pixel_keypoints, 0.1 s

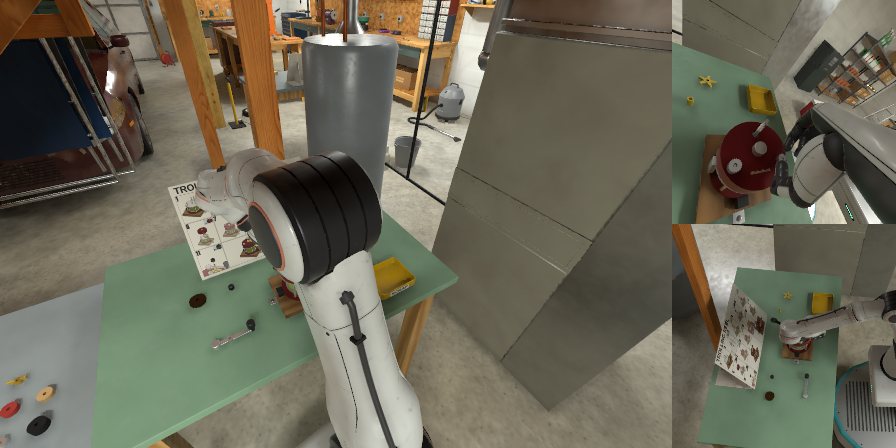R -100 125 767, 4 78 62, 99 5 -12, 8, tips 24 45 155, 25 88 157, 9 62 105, -14 57 93, -31 56 83. Base. Camera 722, 0 -77 -63

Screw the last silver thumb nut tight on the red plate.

R455518496458569495466566506t500500500i500500500m500500500r500500500l501500501 B500500500
